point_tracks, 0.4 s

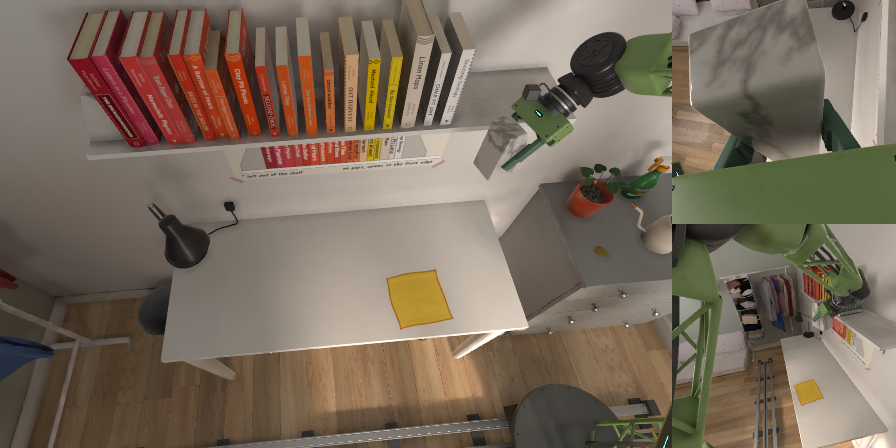R 348 -148 807, -63 61 48, -41 -79 47, 60. Base. Camera 2093, -2 -50 -87
0: (543.8, 114.0, 0.750)
1: (505.6, 168.3, 0.788)
2: (483.4, 142.8, 0.825)
base: (0.000, 0.000, 0.000)

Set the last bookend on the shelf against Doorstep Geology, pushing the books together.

0: (542.4, 89.1, 0.741)
1: (492.6, 136.4, 0.792)
2: (481.7, 113.5, 0.827)
